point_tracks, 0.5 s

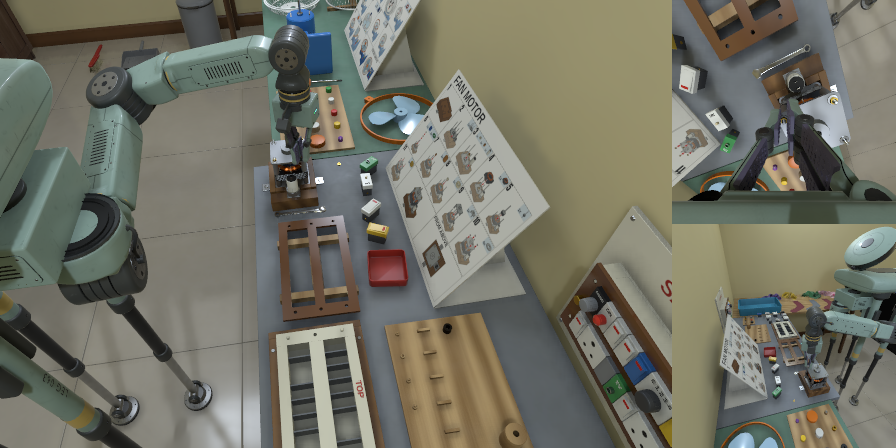R -78 -160 995, 3 66 75, -96 -20 22, 7. Base. Camera 770, -4 -66 -75
0: (295.3, 107.2, 0.905)
1: (306.2, 153.4, 0.993)
2: (295.1, 151.5, 0.998)
base: (0.000, 0.000, 0.000)

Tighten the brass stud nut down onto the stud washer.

0: (294.9, 107.1, 0.907)
1: (308.3, 155.0, 0.990)
2: (292.7, 149.7, 1.005)
